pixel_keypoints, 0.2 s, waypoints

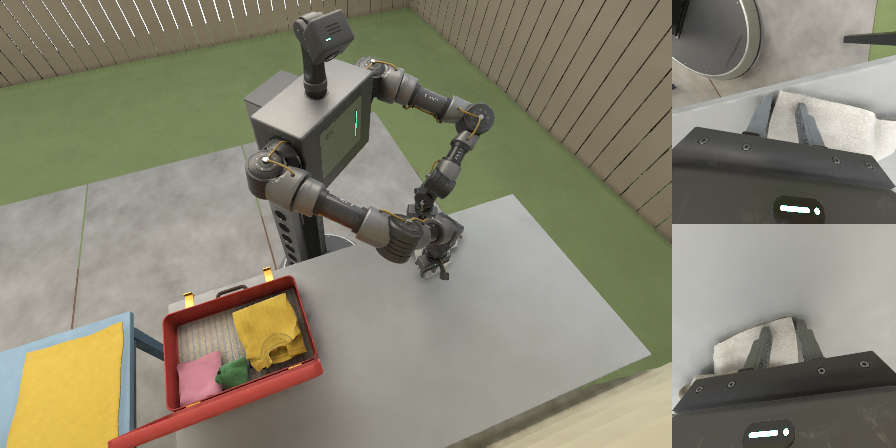R 344 179 1241, 4 57 82, -91 36 -21, 35. L 334 14 1356, 4 58 82, 99 9 -11, 34. Base. Camera 1146, -3 -57 -82

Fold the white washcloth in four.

R598547502595567501586574503 L586478501586505502575504500 B500500500
